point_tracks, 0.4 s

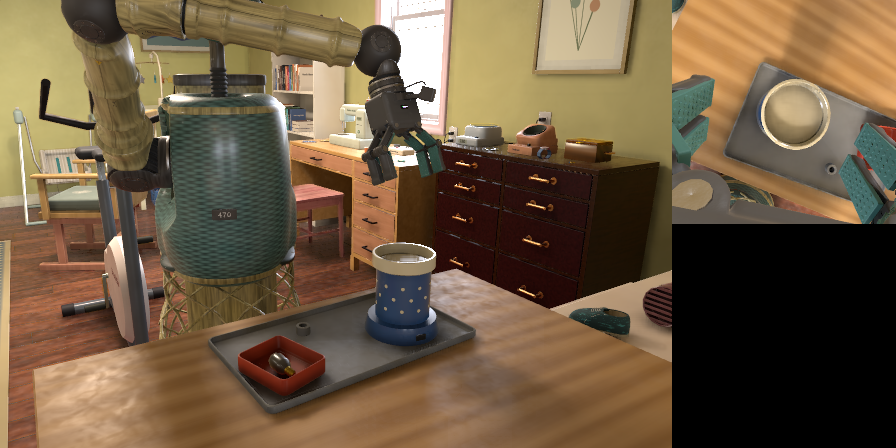R 129 -80 909, 25 97 -5, -76 16 -63, 112. Camera 443, 0 -96 -27
0: (391.7, 110.5, 0.915)
1: (433.8, 172.7, 0.950)
2: (382.6, 181.0, 0.867)

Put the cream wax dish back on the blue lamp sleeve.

0: (390.6, 108.3, 0.913)
1: (433.0, 170.6, 0.948)
2: (381.5, 178.8, 0.865)
